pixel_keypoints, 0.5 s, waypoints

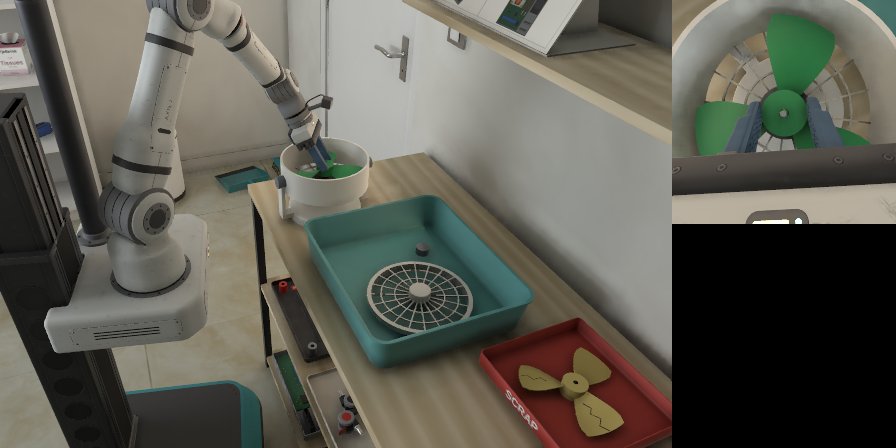R -29 -162 1457, 46 76 46, -13 57 -81, 44. Base. Camera 866, 2 -82 -58

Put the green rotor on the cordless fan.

R465349502490397505486419499 B500500500
